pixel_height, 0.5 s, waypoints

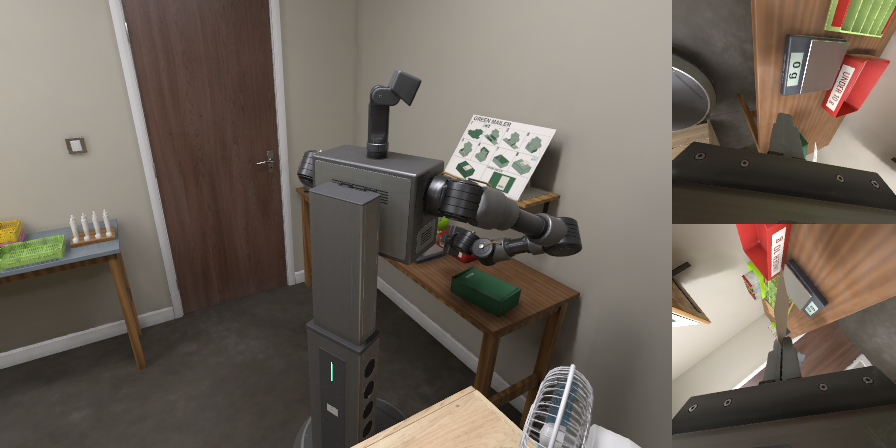R 436 725 1448, -11 39 91, -29 87 -41, 0. L 277 768 1598, 53 85 3, 80 -51 31, 0. Base. Camera 928, 0 41 91, 100 1 0

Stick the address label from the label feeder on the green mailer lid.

R443239202500501500499 L398232159500500500500 B488501370
